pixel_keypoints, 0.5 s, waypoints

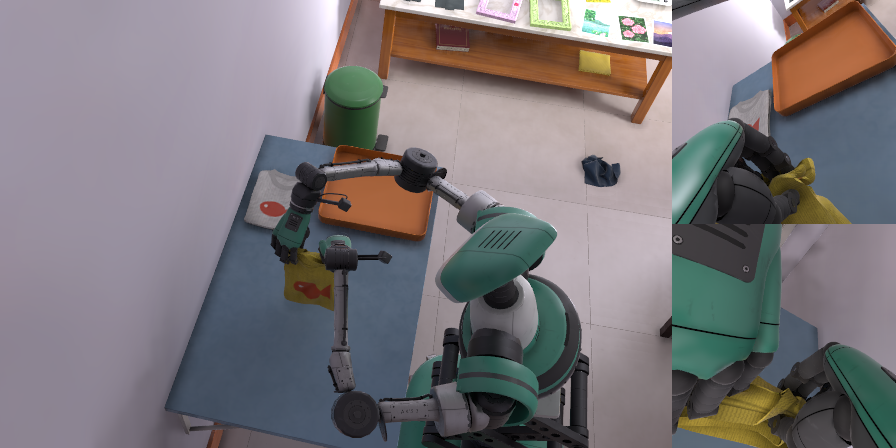R -101 80 1795, -4 58 81, -45 72 -53, 5, tips 16 40 123, 21 60 125, 4 59 125, -13 54 122, -28 56 110. L 14 106 1781, -3 58 81, 6 81 -58, 7, tips 15 -38 123, 22 -61 125, 4 -60 125, -13 -57 122, -27 -58 109. Base. Camera 1705, 4 -58 -81

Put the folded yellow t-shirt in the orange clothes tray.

R459498489461536488457543491t502518493i499488496m501493497r500500500l500499500 L506514489505560490504550488t502484494i499511496m500505498r500500500l500500500 B500500500
